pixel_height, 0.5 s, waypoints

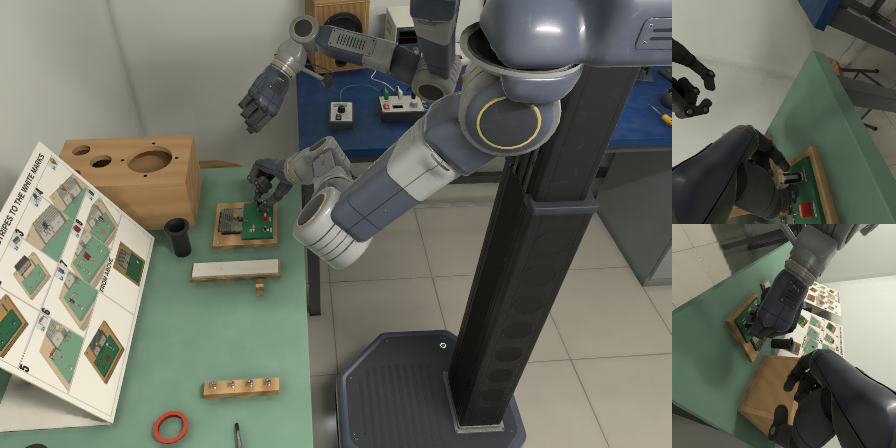R -193 708 1061, -68 73 1, -1 0 -100, 9, tips 18 30 107, 18 64 108, 7 43 74, -10 40 66, -22 39 60. L -161 816 924, -56 80 -20, 39 5 -92, 8, tips 15 -30 124, 16 -64 125, 6 -43 71, -10 -40 64, -21 -39 58. Base. Camera 855, 1 69 72, 100 -1 0

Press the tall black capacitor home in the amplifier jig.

R247124147500501500500t500500500i500501499m500500500r500500499l500500500 L260195057499500500508t500506500i499495500m500500502r500500501l501499502 B501500500
